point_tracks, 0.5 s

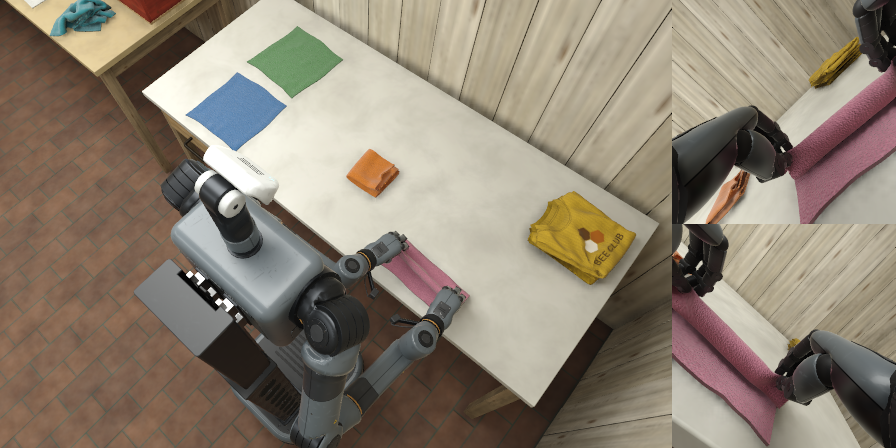R 321 213 1414, 39 6 92, 49 -86 -16, 0, tips 17 44 121, 25 59 126, 6 56 125, -13 50 121. L 187 78 1483, 39 5 92, -69 68 25, 0, tips 18 -44 120, 25 -61 125, 6 -57 124, -13 -52 121. Base. Camera 2230, -4 -44 -90
0: (439.2, 301.2, 1.304)
1: (445.8, 300.6, 1.416)
2: (449.5, 294.8, 1.413)
3: (0.017, 0.044, 0.121)
4: (0.025, 0.059, 0.126)
5: (0.006, 0.056, 0.125)
6: (-0.013, 0.050, 0.121)
10: (386.0, 249.0, 1.373)
11: (395.2, 251.3, 1.486)
12: (400.0, 246.8, 1.481)
13: (0.018, -0.044, 0.120)
14: (0.025, -0.061, 0.125)
15: (0.006, -0.057, 0.124)
16: (-0.013, -0.052, 0.121)
base: (0.000, 0.000, 0.000)

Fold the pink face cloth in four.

0: (437.4, 304.6, 1.328)
1: (445.4, 302.5, 1.439)
2: (449.0, 296.8, 1.435)
3: (0.021, 0.073, 0.105)
4: (0.023, 0.034, 0.114)
5: (0.006, 0.044, 0.119)
6: (-0.013, 0.049, 0.121)
10: (385.5, 252.6, 1.398)
11: (395.8, 253.1, 1.511)
12: (400.5, 248.8, 1.505)
13: (0.021, -0.070, 0.106)
14: (0.023, -0.037, 0.115)
15: (0.006, -0.047, 0.119)
16: (-0.013, -0.053, 0.121)
